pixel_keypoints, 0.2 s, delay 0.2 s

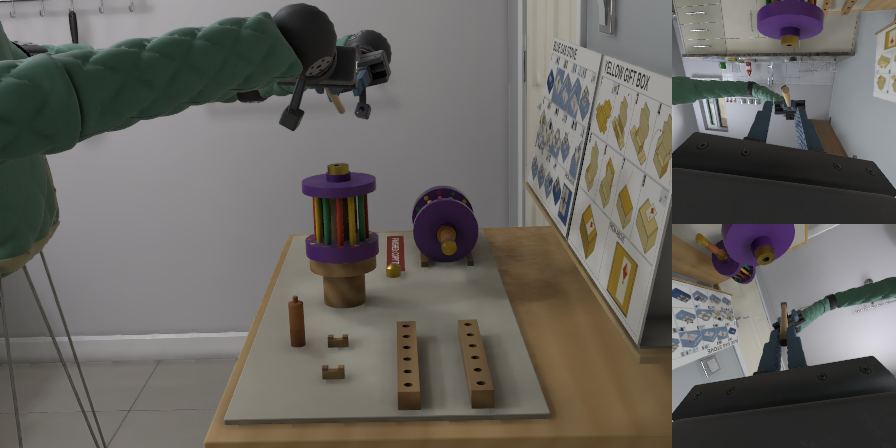R -13 -202 1329, 14 12 98, -99 -8 15, 10. L 14 -219 1505, -21 45 -86, 93 -18 -32, 32. Camera 509, -5 -97 -26

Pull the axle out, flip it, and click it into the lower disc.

R477323502497316502484314500 L513252498521274497491286493
